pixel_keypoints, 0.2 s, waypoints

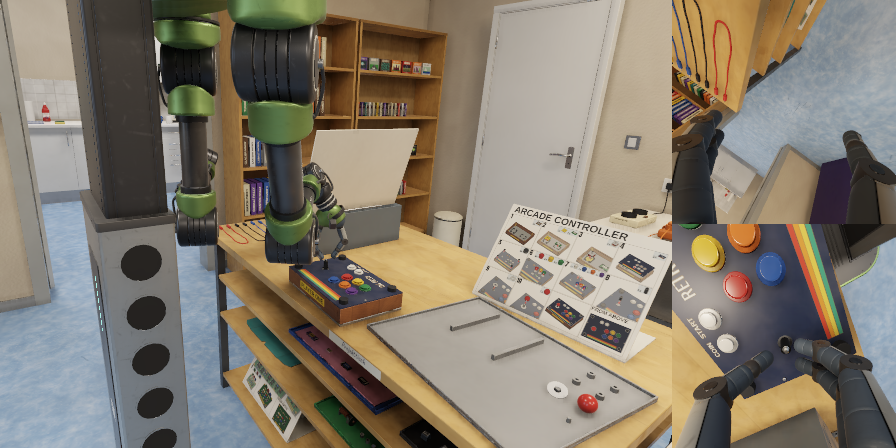R -26 89 1279, -8 96 27, -98 -3 -21, 22, tips 0 -20 145, 12 19 146, -12 19 147. L -501 -23 1464, -20 64 74, -51 58 -63, 126, tips 0 75 145, 12 -74 147, -12 -74 147. Base. Camera 1366, 4 -96 -29

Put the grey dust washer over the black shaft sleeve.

R492479495498537497482537496t500500500i500500500m500501500 L352452500 B500500500
